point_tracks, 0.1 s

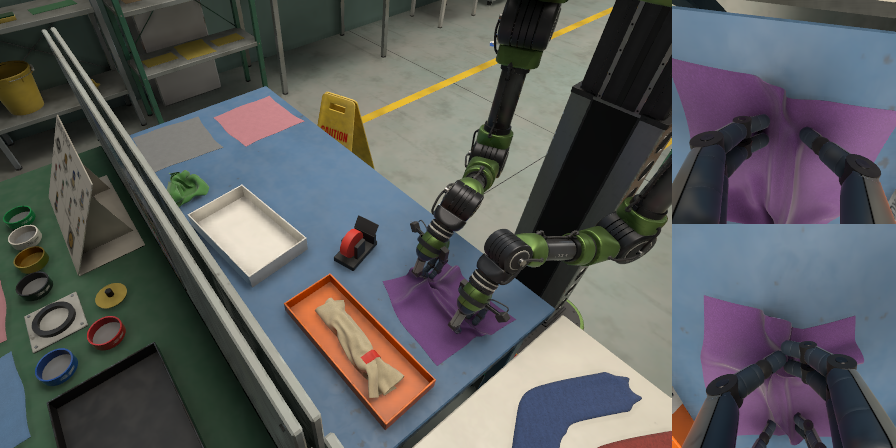R 241 130 1113, 3 69 72, 82 -43 37, 0, tips 0 -6 143, 12 6 144, -12 6 144. L 319 244 1039, 3 69 72, -81 44 -39, 32, tips 0 26 146, 12 -24 146, -12 -23 146. Base. Camera 944, -3 -69 -72
0: (432.4, 242.4, 1.027)
1: (423.5, 274.1, 1.110)
2: (429.1, 270.6, 1.117)
3: (0.000, -0.006, 0.143)
4: (0.012, 0.006, 0.144)
5: (-0.012, 0.006, 0.144)
10: (474.5, 294.1, 0.953)
11: (457.1, 327.6, 1.029)
12: (471.6, 316.3, 1.050)
13: (0.000, 0.026, 0.146)
14: (0.012, -0.024, 0.146)
15: (-0.012, -0.023, 0.146)
base: (0.000, 0.000, 0.000)

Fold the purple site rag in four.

0: (432.4, 242.5, 1.027)
1: (423.4, 274.2, 1.109)
2: (429.1, 270.7, 1.117)
3: (0.000, 0.008, 0.135)
4: (0.012, -0.005, 0.140)
5: (-0.012, -0.005, 0.139)
10: (474.6, 294.9, 0.955)
11: (459.8, 326.3, 1.035)
12: (469.3, 318.9, 1.048)
13: (0.000, 0.011, 0.142)
14: (0.012, -0.014, 0.144)
15: (-0.012, -0.013, 0.144)
